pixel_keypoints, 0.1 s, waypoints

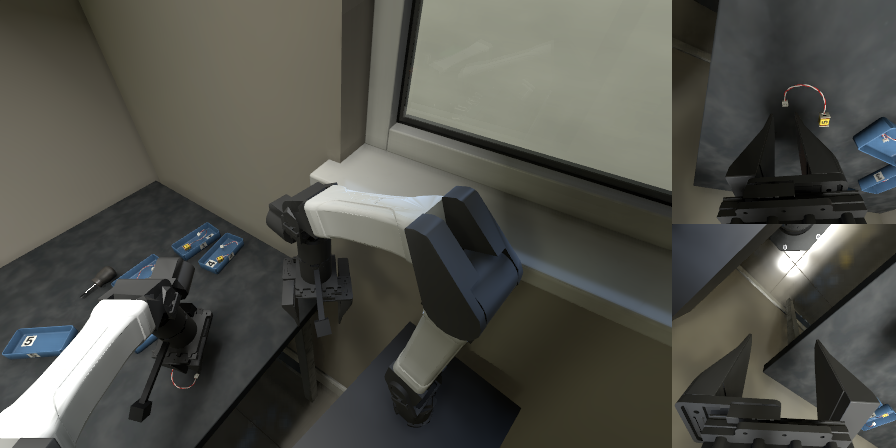R -33 181 642, 0 72 70, -100 5 -4, 75. L -284 287 665, 1 58 81, -100 -3 3, 25. Camera 1510, 0 -72 -70

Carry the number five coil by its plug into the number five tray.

R479585500507638502457643502 L335696523348718520369721519
